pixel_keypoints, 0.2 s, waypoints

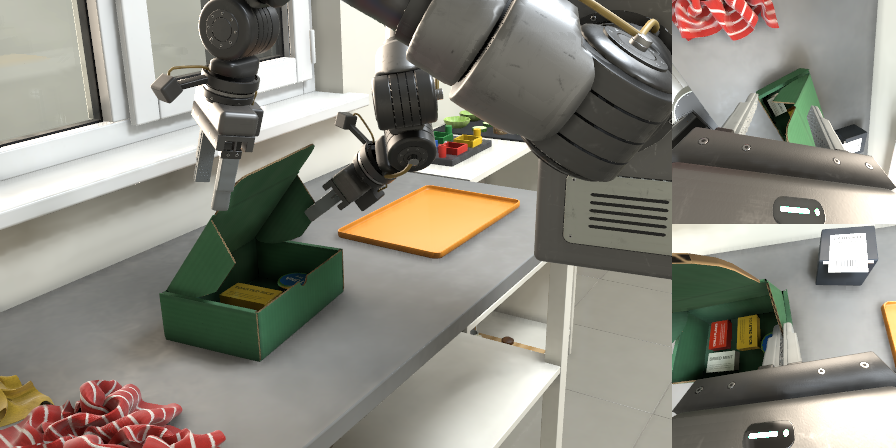R -33 -20 1273, -67 50 55, 43 -34 83, 2. L -159 -48 1019, -22 87 43, -40 -48 78, 70. Base. Camera 547, -4 -94 -34

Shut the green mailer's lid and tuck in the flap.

R530420502477483504481477501 L378258574358384550406400573 B500500500
